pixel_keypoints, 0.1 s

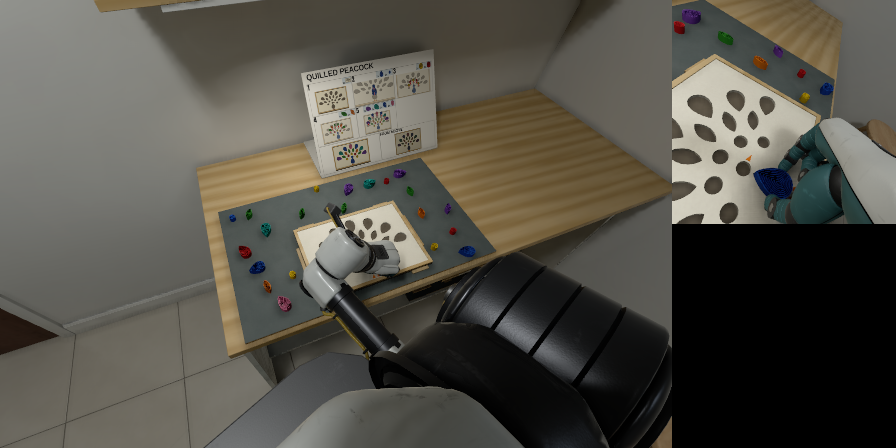R 90 99 762, -7 46 88, 94 -27 22, 16, tips 15 25 124, 15 67 125, 6 44 68, -10 41 61, -21 40 55. Base. Head -40 52. Camera 700, 1 -60 -80

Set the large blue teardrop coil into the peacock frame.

R546529500528563499543555501t500498500i500502500m500500501r500500500l500500500 B500500500
